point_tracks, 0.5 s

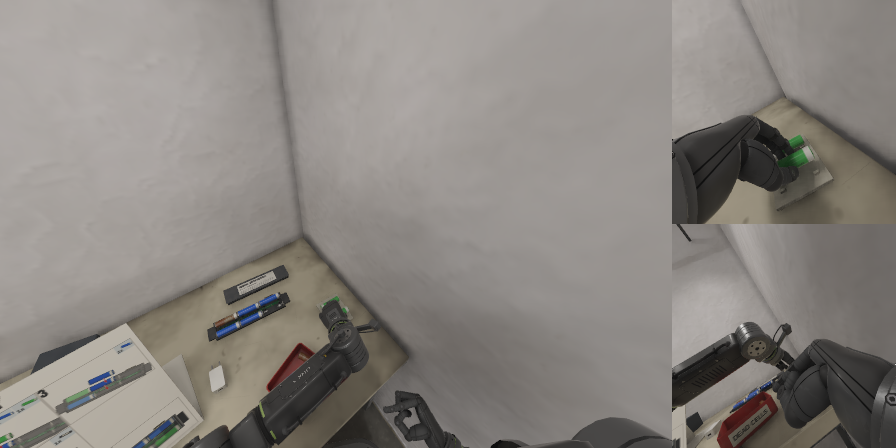R 111 398 483, -98 -4 18, 12 -87 47, 0, tips 17 37 68, 15 37 103, 5 36 63, -8 34 56, -19 33 50. L 9 275 685, 13 46 88, 55 71 -45, 13, tips 13 -27 104, 20 -53 105, 5 -54 105, -8 -34 51, -17 -33 46. Base. Camera 703, 0 -75 -67
0: (446.2, 418.5, 0.462)
1: (386.5, 413.4, 0.478)
2: (386.6, 401.7, 0.488)
3: (0.017, 0.037, 0.068)
4: (0.015, 0.037, 0.103)
5: (0.005, 0.036, 0.063)
6: (-0.008, 0.034, 0.056)
7: (-0.019, 0.033, 0.050)
10: (332.5, 308.0, 0.580)
11: (341.1, 317.7, 0.678)
12: (335.1, 308.1, 0.693)
13: (0.013, -0.027, 0.104)
14: (0.020, -0.053, 0.105)
15: (0.005, -0.054, 0.105)
16: (-0.008, -0.034, 0.051)
17: (-0.017, -0.033, 0.046)
base: (0.000, 0.000, 0.000)

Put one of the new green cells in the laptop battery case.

0: (445.9, 418.6, 0.462)
1: (386.2, 413.4, 0.478)
2: (386.3, 401.7, 0.488)
4: (0.015, 0.038, 0.104)
7: (-0.019, 0.032, 0.050)
10: (288.9, 291.9, 0.586)
11: (307.2, 305.9, 0.677)
12: (304.2, 300.5, 0.688)
13: (0.014, -0.036, 0.101)
14: (0.020, -0.049, 0.104)
15: (0.005, -0.050, 0.104)
16: (-0.008, -0.035, 0.049)
17: (-0.018, -0.034, 0.043)
